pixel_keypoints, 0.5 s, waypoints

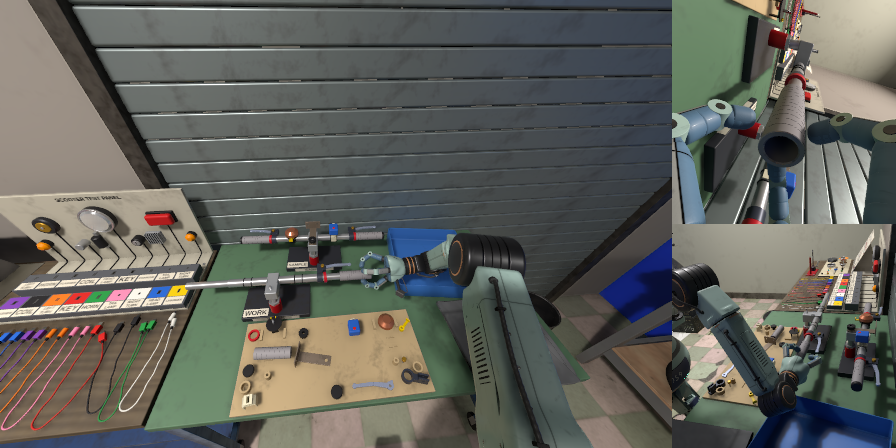R 84 169 775, -99 15 3, -15 -90 -42, 45, tips 0 -35 134, 19 21 129, -27 8 131. Base. Camera 740, 0 -77 -64

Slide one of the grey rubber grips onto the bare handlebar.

R559565498525584501522559495t500504498i508495503m500507501 B500500500
